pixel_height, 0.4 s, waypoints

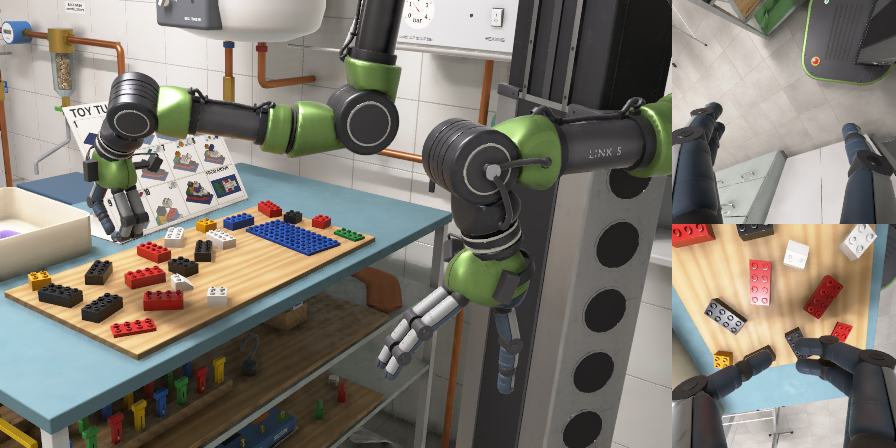R -338 405 1068, 0 100 0, 75 0 -67, 21, tips 0 -20 130, 12 19 130, -12 19 130. L 142 389 662, -27 96 -8, 92 28 27, 126, tips 0 75 145, 12 -74 147, -12 -74 147. Base. Camera 529, 2 32 95, 100 -5 0

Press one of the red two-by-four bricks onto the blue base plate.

R143256062499521500501t500500500i500500500m500500500 L449371140500500500500 B500500500
